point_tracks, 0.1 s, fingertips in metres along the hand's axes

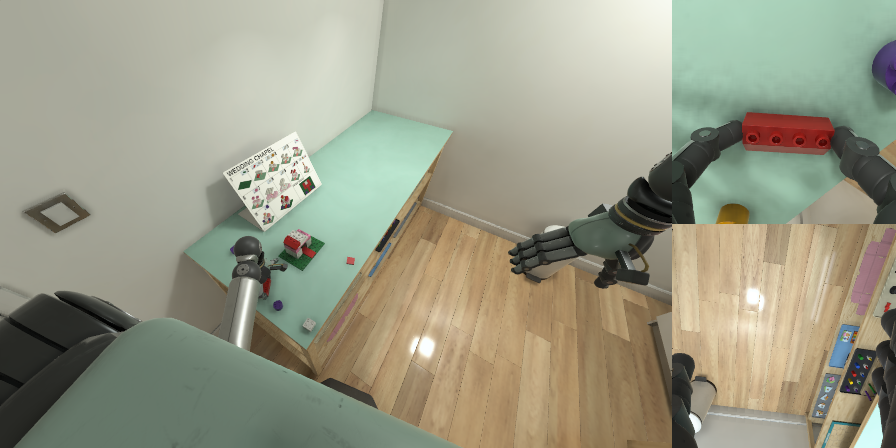R 447 92 449, 0 66 75, -94 -26 22, 126, tips 0 -75 145, 23 74 147, 0 74 147, -23 74 147. L -258 227 831, 0 66 75, 1 75 -66, 59, tips 0 42 145, 23 -102 130, 0 -35 146, -23 -102 130. Base. Head 20 49. Camera 800, 0 -66 -75
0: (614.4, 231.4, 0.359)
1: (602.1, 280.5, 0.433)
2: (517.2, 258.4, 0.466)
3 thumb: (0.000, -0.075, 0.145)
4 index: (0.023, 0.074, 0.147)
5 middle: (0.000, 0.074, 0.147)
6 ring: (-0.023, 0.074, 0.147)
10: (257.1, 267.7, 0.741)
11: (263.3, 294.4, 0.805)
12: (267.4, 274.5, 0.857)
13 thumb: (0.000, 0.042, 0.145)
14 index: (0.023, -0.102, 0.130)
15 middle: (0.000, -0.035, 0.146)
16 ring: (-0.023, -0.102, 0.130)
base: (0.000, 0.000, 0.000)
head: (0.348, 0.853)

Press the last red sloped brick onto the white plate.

0: (614.1, 231.3, 0.359)
1: (602.0, 280.4, 0.433)
2: (517.1, 258.3, 0.466)
10: (257.1, 267.7, 0.741)
11: (263.8, 292.2, 0.811)
12: (267.0, 276.4, 0.852)
13 thumb: (0.000, 0.016, 0.139)
14 index: (0.023, -0.096, 0.135)
15 middle: (0.000, 0.003, 0.132)
16 ring: (-0.023, -0.096, 0.135)
